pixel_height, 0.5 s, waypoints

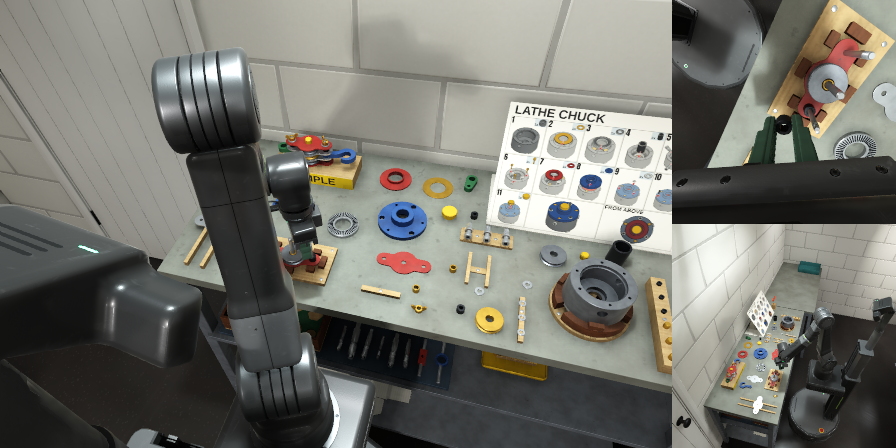R -122 808 650, 1 100 0, -30 0 95, 16. Base. Camera 921, -5 75 67, 100 7 0

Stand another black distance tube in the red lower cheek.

R268226115500537500492 B500500500
